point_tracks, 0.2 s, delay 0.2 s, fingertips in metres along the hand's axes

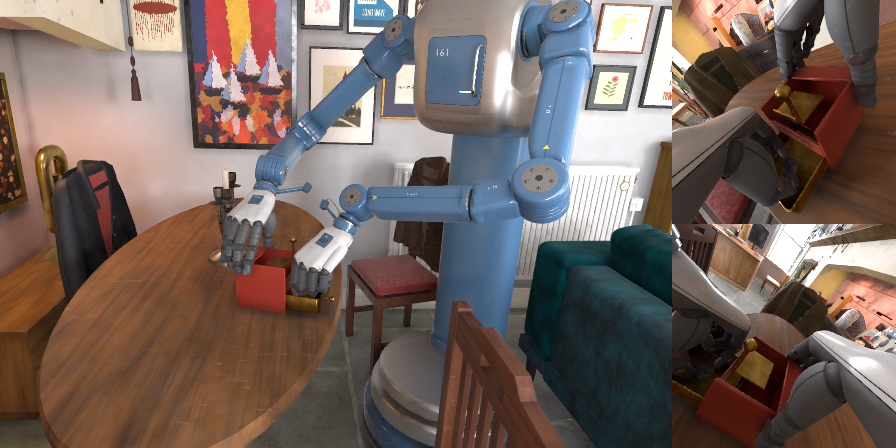R -212 102 1216, -7 99 12, -24 10 -96, 133, tips 21 -12 176, 30 147 178, 6 138 180, -18 137 172, -39 138 151. L -72 188 1198, -12 91 39, 68 -21 70, 19, tips 21 -38 176, 23 -94 178, 8 -62 105, -14 -57 94, -30 -55 85. Camera 583, 3 -95 -31
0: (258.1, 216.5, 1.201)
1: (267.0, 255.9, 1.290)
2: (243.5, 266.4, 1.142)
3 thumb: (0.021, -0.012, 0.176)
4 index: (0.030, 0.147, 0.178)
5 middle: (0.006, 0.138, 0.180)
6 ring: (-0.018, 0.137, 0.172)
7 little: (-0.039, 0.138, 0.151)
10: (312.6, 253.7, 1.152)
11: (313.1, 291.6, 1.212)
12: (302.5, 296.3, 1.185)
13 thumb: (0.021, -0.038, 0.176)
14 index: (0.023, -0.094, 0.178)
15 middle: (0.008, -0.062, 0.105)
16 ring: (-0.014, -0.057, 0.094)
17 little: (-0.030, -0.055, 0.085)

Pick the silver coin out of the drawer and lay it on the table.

0: (258.0, 217.3, 1.200)
1: (266.0, 256.6, 1.283)
2: (244.9, 267.1, 1.150)
3 thumb: (0.022, 0.010, 0.180)
4 index: (0.030, 0.130, 0.182)
5 middle: (0.006, 0.126, 0.179)
6 ring: (-0.018, 0.136, 0.172)
7 little: (-0.040, 0.138, 0.151)
10: (313.0, 254.5, 1.153)
11: (312.8, 292.6, 1.211)
12: (303.5, 296.8, 1.187)
13 thumb: (0.021, -0.041, 0.177)
14 index: (0.022, -0.091, 0.178)
15 middle: (0.009, -0.062, 0.105)
17 little: (-0.030, -0.056, 0.084)
